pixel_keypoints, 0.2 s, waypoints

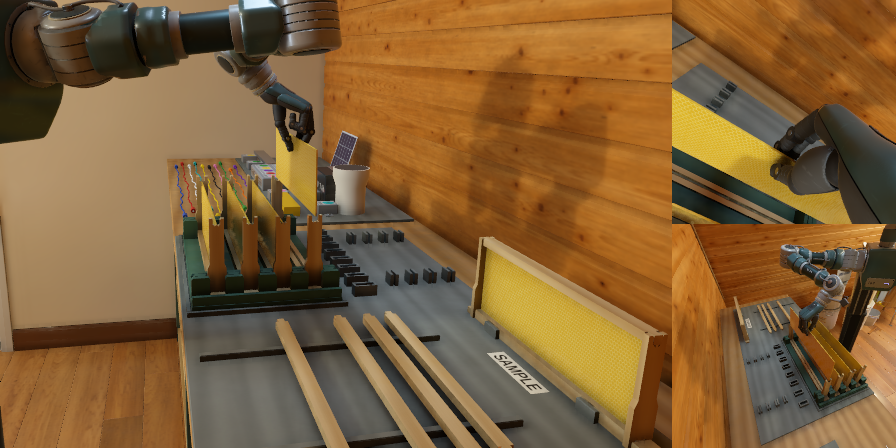R -88 -167 1352, 3 94 33, 96 -12 24, 0, tips 15 40 125, 24 53 126, 6 53 125, -11 43 56, -22 42 51. Base. Camera 1323, 3 -97 -25

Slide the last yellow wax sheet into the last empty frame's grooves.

R455299499451385499463384500t500515495i498492497m499492496r500500500l501500501 B500500500
